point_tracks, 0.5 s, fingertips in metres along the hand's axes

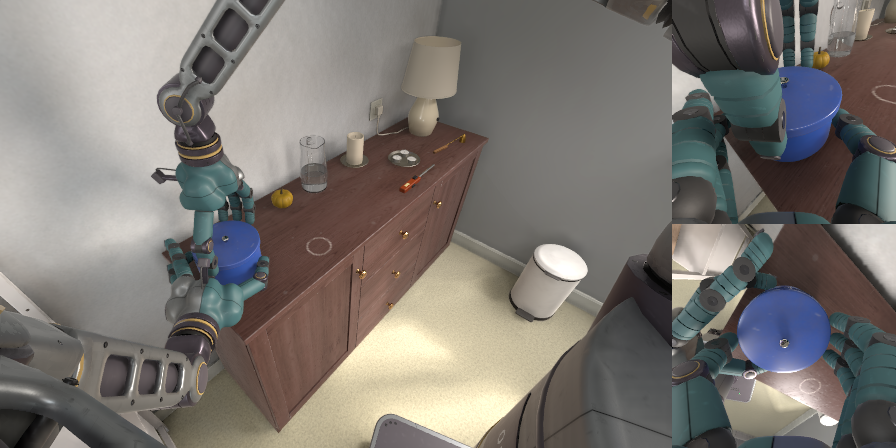R -279 35 802, -4 74 67, 8 -67 74, 162, tips 0 -96 232, 37 87 235, 0 94 235, -37 88 235. L -285 96 822, -8 -45 89, 99 9 14, 156, tips 0 96 232, 37 -134 229, 0 -89 235, -37 -134 229. Camera 661, 0 -75 -67
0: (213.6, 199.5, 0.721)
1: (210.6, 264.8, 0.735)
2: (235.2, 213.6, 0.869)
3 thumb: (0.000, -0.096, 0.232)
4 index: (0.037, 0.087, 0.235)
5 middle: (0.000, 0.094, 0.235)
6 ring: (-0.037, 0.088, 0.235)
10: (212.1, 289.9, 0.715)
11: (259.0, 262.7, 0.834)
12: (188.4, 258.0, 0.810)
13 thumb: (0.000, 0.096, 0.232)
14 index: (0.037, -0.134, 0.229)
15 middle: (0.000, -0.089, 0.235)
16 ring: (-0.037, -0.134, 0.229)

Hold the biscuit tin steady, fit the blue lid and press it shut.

0: (209.8, 200.7, 0.726)
1: (209.4, 263.3, 0.744)
2: (232.3, 216.6, 0.868)
3 thumb: (0.000, -0.085, 0.233)
4 index: (0.037, 0.082, 0.235)
5 middle: (0.000, 0.085, 0.236)
6 ring: (-0.037, 0.084, 0.235)
10: (212.1, 289.9, 0.715)
11: (256.1, 262.6, 0.833)
12: (191.4, 258.2, 0.811)
13 thumb: (0.000, 0.086, 0.234)
14 index: (0.037, -0.142, 0.224)
15 middle: (0.000, -0.074, 0.236)
16 ring: (-0.037, -0.142, 0.224)
